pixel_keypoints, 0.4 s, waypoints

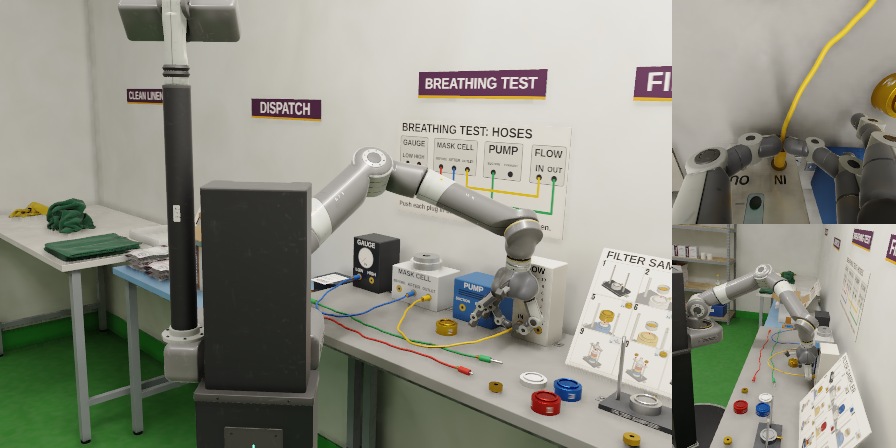R 455 271 1652, 1 93 36, -73 -24 64, 1, tips 0 -15 159, 30 95 176, 0 9 160, -30 95 176. Base. Camera 616, 1 -98 -19

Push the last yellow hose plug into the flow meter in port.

R677592501681658497666650505t500491499i500528482m500512500r500529481 B500500500
